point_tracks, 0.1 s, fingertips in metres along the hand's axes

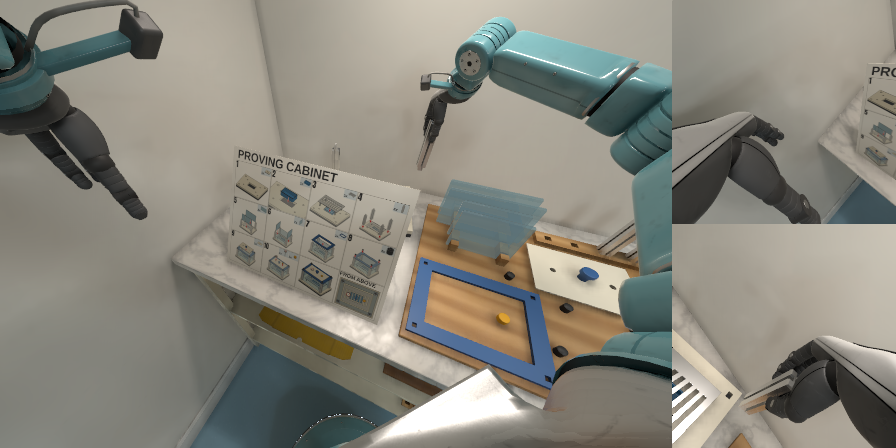R 255 -240 599, 0 69 72, 14 -72 68, 19, tips 16 28 124, 24 62 125, 6 62 126. L -270 -39 269, 0 70 72, 84 39 -38, 96, tips 15 12 123, 21 -106 124, 4 -106 125. Base. Head -22 46. Camera 508, 0 -70 -72
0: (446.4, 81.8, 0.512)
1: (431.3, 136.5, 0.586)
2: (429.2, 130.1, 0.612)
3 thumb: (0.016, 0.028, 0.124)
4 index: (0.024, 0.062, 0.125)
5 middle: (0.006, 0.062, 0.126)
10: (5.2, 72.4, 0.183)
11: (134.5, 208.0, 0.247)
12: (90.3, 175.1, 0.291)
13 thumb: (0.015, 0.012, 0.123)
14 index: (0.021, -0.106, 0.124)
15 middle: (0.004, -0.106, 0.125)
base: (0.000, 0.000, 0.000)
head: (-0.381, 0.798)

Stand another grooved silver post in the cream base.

0: (433.6, 94.0, 0.550)
1: (420.4, 142.3, 0.631)
2: (419.7, 138.2, 0.647)
3 thumb: (0.017, 0.043, 0.121)
4 index: (0.023, 0.055, 0.123)
5 middle: (0.006, 0.054, 0.123)
10: (5.1, 72.6, 0.183)
11: (134.3, 208.0, 0.247)
12: (90.2, 175.2, 0.291)
